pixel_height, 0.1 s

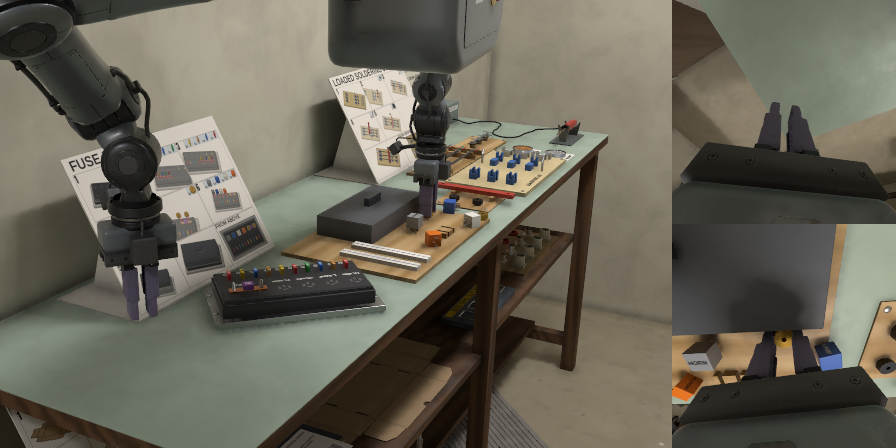R 215 621 1910, 0 100 0, 36 0 93, 24. L -258 497 1091, 0 100 0, 91 0 41, 14. Base. Camera 649, 0 33 95, 100 -1 0

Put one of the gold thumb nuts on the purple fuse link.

R427207031500500500476 B500500500
